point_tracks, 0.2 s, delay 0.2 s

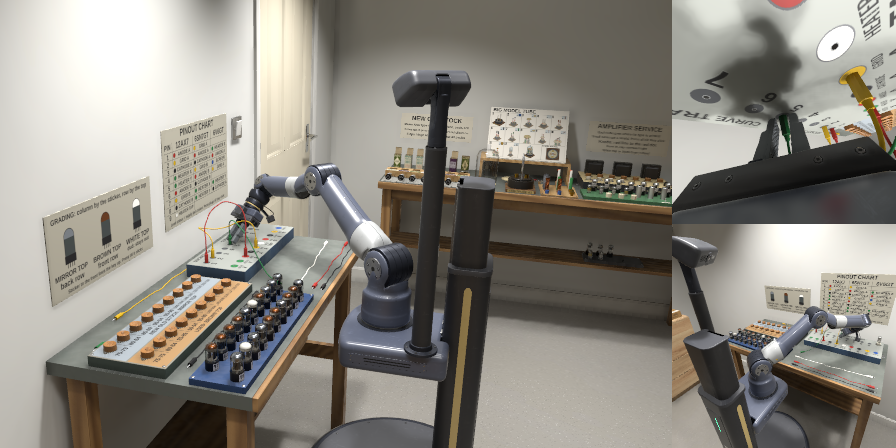R -359 51 2187, -50 84 -23, 71 23 -67, 18. Base. Camera 767, 3 -96 -29
0: (249.8, 209.0, 2.216)
1: (228.4, 236.4, 2.200)
2: (234.8, 239.0, 2.175)
base: (0.000, 0.000, 0.000)

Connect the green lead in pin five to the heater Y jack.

0: (251.2, 206.4, 2.218)
1: (229.1, 233.6, 2.205)
2: (237.0, 236.8, 2.175)
